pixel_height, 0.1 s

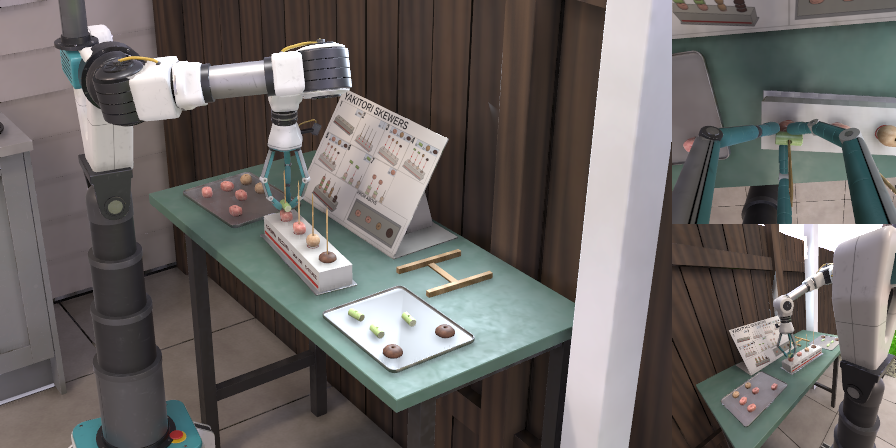R -128 1060 2231, 0 100 0, -1 0 -100, 16, tips 0 -13 199, 9 6 199, -17 10 200. Base. Camera 1156, -1 45 89, 100 1 0

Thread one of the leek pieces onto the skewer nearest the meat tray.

R286204090500500500485t500504498i496502499m510492497 B500500500
